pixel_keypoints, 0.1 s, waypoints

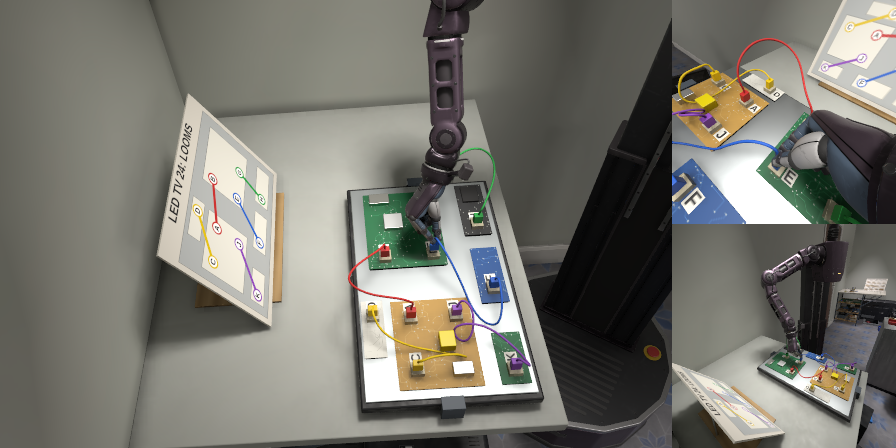R 195 27 1162, 41 82 40, -90 42 5, 0, tips 12 35 106, 14 45 106, 5 38 53, -8 36 47, -18 35 42. Base. Camera 1040, -6 -62 -78

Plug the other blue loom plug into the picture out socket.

R574443501601516501592523501t502523491i505477489m500500500r500499501l500500500 B500500500
